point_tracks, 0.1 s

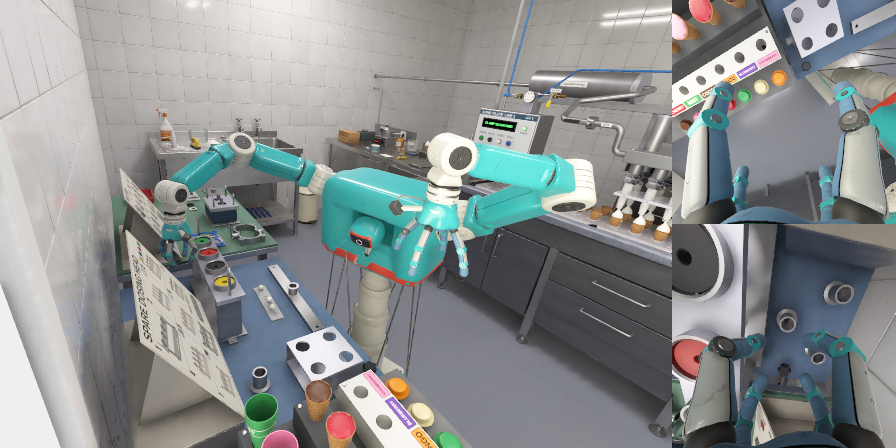R -491 108 1050, -8 92 38, -100 -10 1, 56, tips 0 -34 123, 35 0 123, 0 35 123, -34 0 123. L 191 69 690, -8 92 39, -77 -31 55, 126, tips 0 73 123, 73 0 123, 0 -73 123, -73 0 123. Base. Camera 736, 8 -92 -39
0: (174.4, 222.0, 1.005)
1: (190.2, 258.5, 1.050)
2: (166.3, 256.2, 1.051)
3: (0.000, -0.034, 0.123)
4: (0.035, 0.000, 0.123)
5: (0.000, 0.035, 0.123)
6: (-0.034, 0.000, 0.123)
10: (439.8, 201.6, 0.643)
11: (396.8, 244.4, 0.730)
12: (462.9, 270.1, 0.650)
13: (0.000, 0.073, 0.123)
14: (0.073, 0.000, 0.123)
15: (0.000, -0.073, 0.123)
16: (-0.073, 0.000, 0.123)
base: (0.000, 0.000, 0.000)

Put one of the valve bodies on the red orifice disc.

0: (172.5, 237.2, 1.017)
1: (187.3, 273.5, 1.057)
2: (165.6, 269.3, 1.069)
3: (0.000, -0.035, 0.123)
10: (440.0, 201.7, 0.643)
11: (396.9, 244.4, 0.730)
12: (463.1, 270.2, 0.649)
